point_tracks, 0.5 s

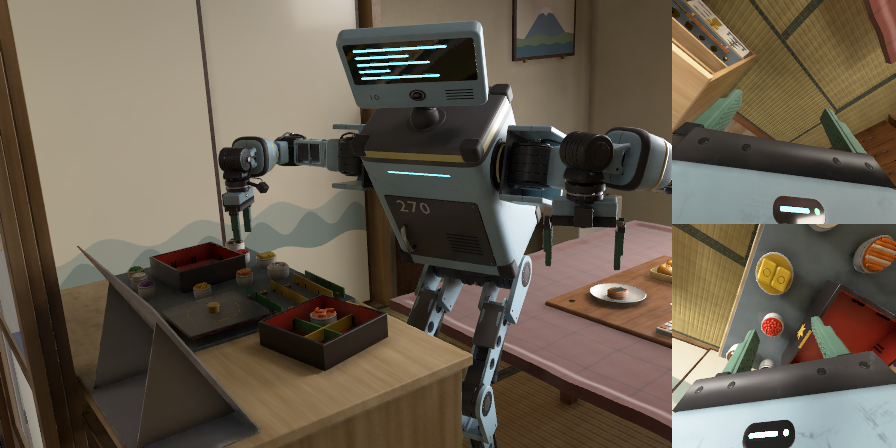R -265 22 1900, 7 96 26, -24 27 -93, 73. L 465 70 1261, 6 96 26, 93 4 -36, 110. Base. Camera 613, -6 -96 -26
0: (237.3, 189.7, 1.868)
1: (247.7, 226.3, 1.943)
2: (235.7, 235.6, 1.856)
10: (583.5, 198.0, 1.230)
11: (618.6, 261.9, 1.237)
12: (545.3, 258.0, 1.284)
base: (0.000, 0.000, 0.000)

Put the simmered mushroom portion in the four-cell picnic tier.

0: (231.2, 181.9, 1.982)
1: (242.1, 216.7, 2.056)
2: (228.8, 225.1, 1.971)
10: (583.5, 198.0, 1.230)
11: (618.7, 261.9, 1.237)
12: (545.4, 258.0, 1.284)
